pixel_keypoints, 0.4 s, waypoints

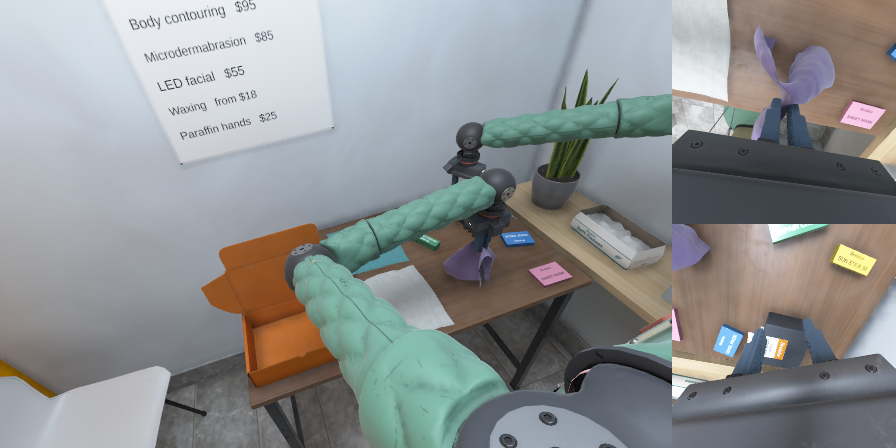R 440 -108 1109, 12 76 64, -69 -40 60, 48. L 419 65 919, 11 76 63, 95 -27 16, 10. Base. Camera 856, -12 -76 -64

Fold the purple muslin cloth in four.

R629407500 L651484500645531499639534500 B500500500
